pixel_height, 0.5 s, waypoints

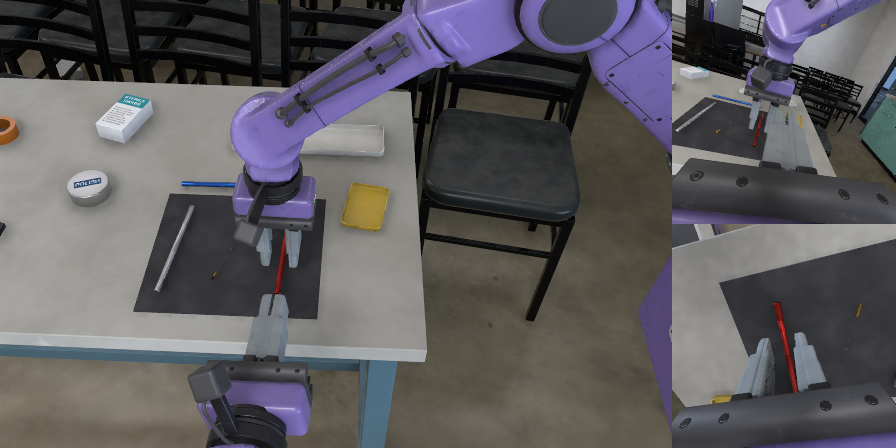R -67 654 558, 0 100 0, -100 0 7, 26. L -57 543 385, 10 0 100, 99 -11 -10, 2. Camera 693, 1 73 68, 100 -1 0

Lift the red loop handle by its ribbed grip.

R279258028500499500500 L273315150499500485498
